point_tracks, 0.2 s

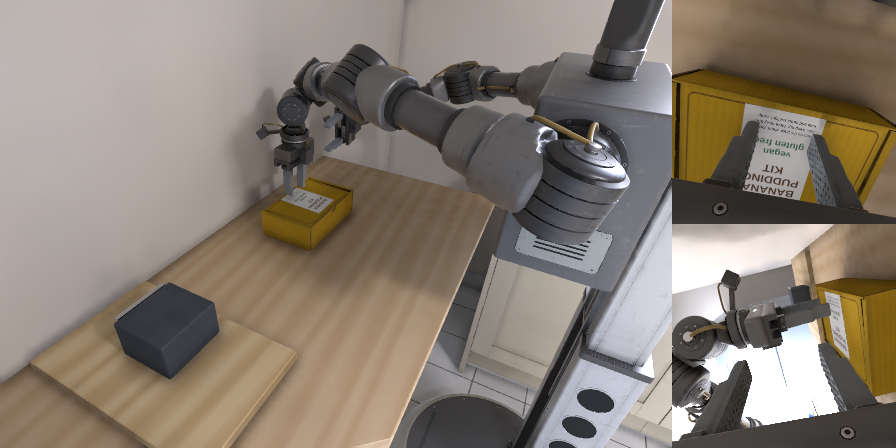R -20 -244 1165, -49 54 -69, 2 79 61, 60. L -106 -98 1078, -4 83 56, 49 -47 74, 44. Base. Camera 1517, 3 -83 -55
0: (348.0, 119.9, 1.247)
1: (327.5, 122.3, 1.140)
2: (328.3, 148.8, 1.189)
10: (293.6, 141.6, 1.011)
11: (300.9, 180.2, 1.101)
12: (287.0, 190.2, 1.054)
base: (0.000, 0.000, 0.000)

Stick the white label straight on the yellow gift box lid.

0: (348.2, 119.8, 1.246)
1: (327.8, 122.2, 1.139)
2: (328.5, 148.7, 1.188)
10: (291.4, 128.1, 0.963)
11: (300.8, 167.6, 1.064)
12: (280.2, 181.4, 0.997)
base: (0.000, 0.000, -0.001)
